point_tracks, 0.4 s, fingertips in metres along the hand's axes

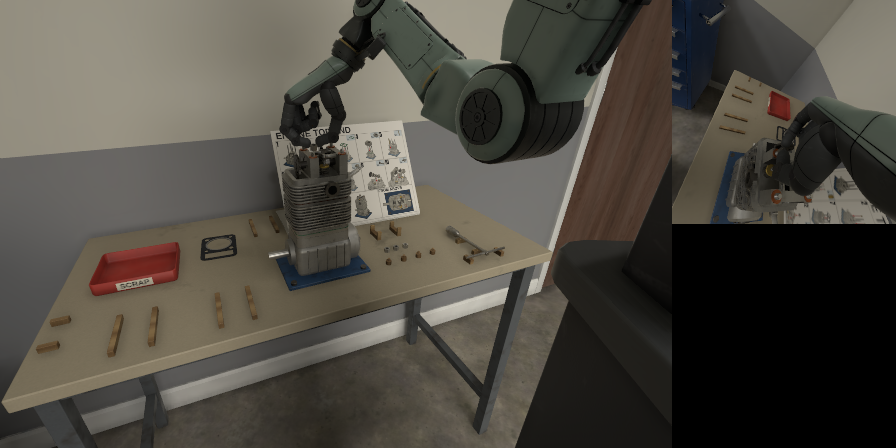R -46 -150 670, 2 89 45, -100 1 1, 1, tips 22 41 129, 25 68 131, 8 54 76, -14 51 68. Base. Camera 1218, -1 -90 -45
0: (308.4, 80.1, 0.616)
1: (316.8, 146.4, 0.670)
2: (306.2, 146.5, 0.670)
3 thumb: (0.022, 0.041, 0.129)
4 index: (0.025, 0.068, 0.131)
5 middle: (0.008, 0.054, 0.076)
6 ring: (-0.014, 0.051, 0.068)
base: (0.000, 0.000, 0.000)

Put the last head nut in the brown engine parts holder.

0: (308.6, 78.3, 0.616)
1: (316.9, 144.7, 0.669)
2: (306.7, 144.8, 0.669)
3 thumb: (0.023, 0.044, 0.127)
4 index: (0.025, 0.063, 0.129)
